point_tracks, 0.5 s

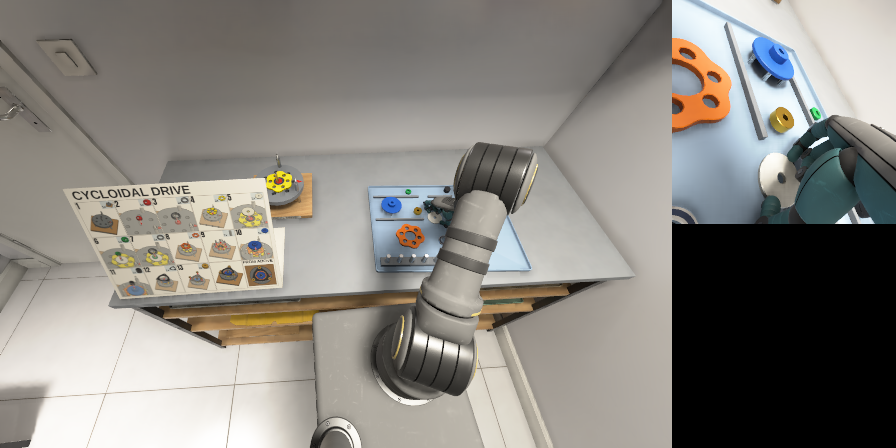R 309 -17 837, 0 55 84, -59 -68 44, 24, tips 13 14 90, 14 65 91, 5 37 60. Base. Head -6 57. Camera 690, 0 -55 -83
0: (446.7, 193.1, 0.736)
1: (438.7, 222.3, 0.827)
2: (428.1, 212.9, 0.846)
3: (0.013, 0.014, 0.090)
4: (0.014, 0.065, 0.091)
5: (0.005, 0.037, 0.060)
base: (0.000, 0.000, 0.000)
head: (-0.103, 0.987)

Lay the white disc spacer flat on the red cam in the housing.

0: (448.5, 189.6, 0.724)
1: (438.4, 218.0, 0.818)
2: (431.3, 211.8, 0.831)
3: (0.013, 0.018, 0.089)
4: (0.014, 0.059, 0.090)
5: (0.005, 0.037, 0.058)
